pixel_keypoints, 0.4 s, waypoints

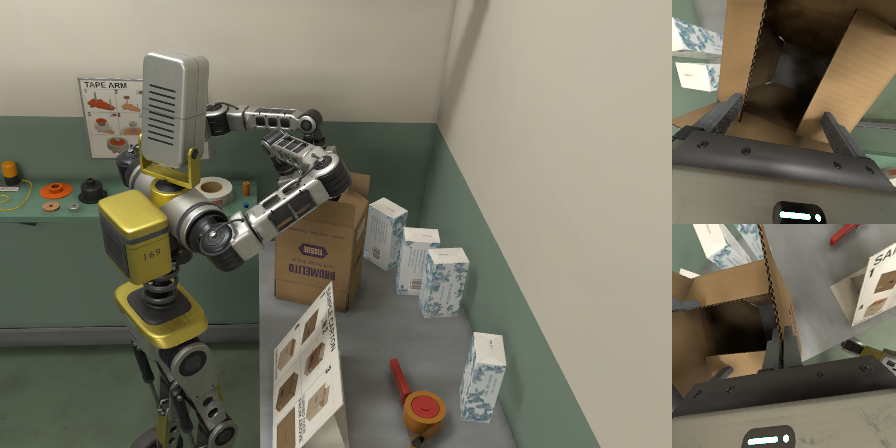R -78 -57 1880, 41 77 49, -22 60 -77, 3. L -38 -110 1990, 18 89 43, -97 8 25, 109. Base. Camera 1400, 7 -82 -56

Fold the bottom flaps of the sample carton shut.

R453417500472466499471470502 L490405506466455506510464512 B500500500
